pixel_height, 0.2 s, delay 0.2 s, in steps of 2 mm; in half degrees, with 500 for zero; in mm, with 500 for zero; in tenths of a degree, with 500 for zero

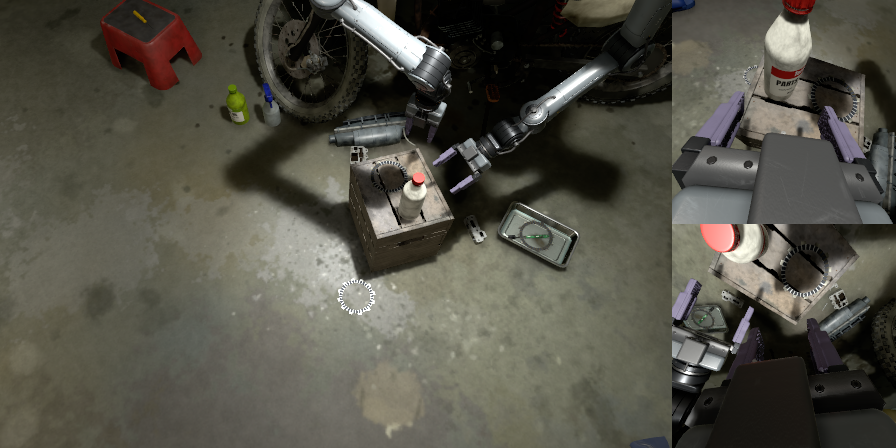R 236 1064 818, 1 100 0, -90 0 44, 56. L 329 1184 748, -75 57 -33, -41 -1 91, 94. Base. Camera 1613, 0 90 45, 100 0 0

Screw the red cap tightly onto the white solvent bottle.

done
